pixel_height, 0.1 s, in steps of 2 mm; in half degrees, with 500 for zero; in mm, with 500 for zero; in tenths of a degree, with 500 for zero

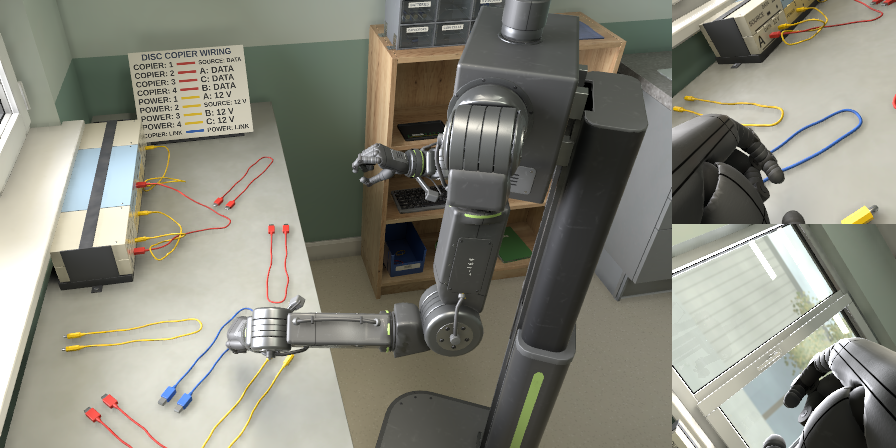R 48 720 1091, -87 49 -1, -47 -84 -27, 13, tips 14 21 90, 14 58 91, 5 36 63, -9 34 56, -18 33 50. L -149 906 780, 17 94 30, 87 0 -50, 13, tips 14 -21 90, 15 -58 91, 5 -36 63, -9 -34 55, -18 -33 50. Base. Camera 1783, 0 62 79, 100 -1 0

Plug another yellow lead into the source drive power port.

R355175531500500500501i500500500m500500500r500500500l501500499 L262348424499497500496t500498500i500501500m500500499r501500500l500500500 B500500500
